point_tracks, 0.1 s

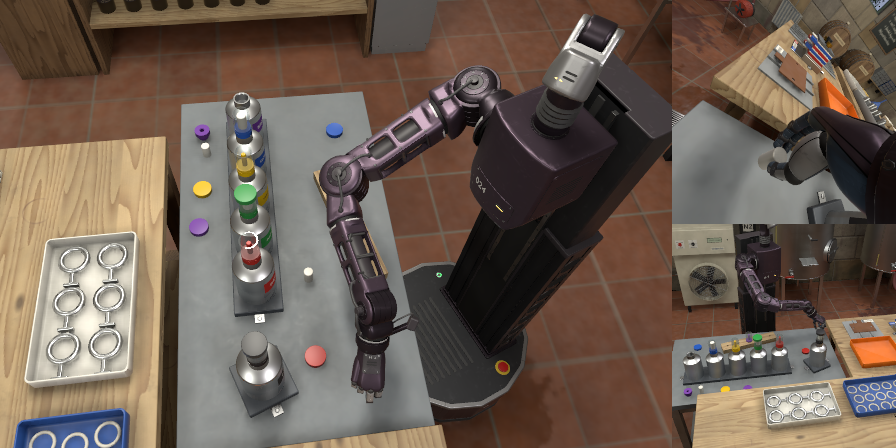R 74 332 1153, -4 53 85, -6 84 -53, 17, tips 13 20 104, 20 50 105, 6 51 105, -8 34 53, -18 33 48. Base. Camera 1250, 4 -53 -85
0: (377.5, 366.2, 1.051)
1: (371.4, 375.6, 1.163)
2: (370.9, 393.8, 1.143)
3: (0.013, 0.020, 0.104)
4: (0.020, 0.050, 0.105)
5: (0.006, 0.051, 0.105)
6: (-0.008, 0.034, 0.053)
7: (-0.018, 0.033, 0.048)
base: (0.000, 0.000, 0.000)

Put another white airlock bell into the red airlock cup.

0: (362.7, 344.5, 1.033)
1: (357.9, 359.6, 1.141)
2: (357.5, 370.3, 1.129)
3: (0.014, 0.028, 0.103)
4: (0.019, 0.045, 0.104)
5: (0.006, 0.047, 0.104)
6: (-0.008, 0.034, 0.051)
7: (-0.018, 0.033, 0.046)
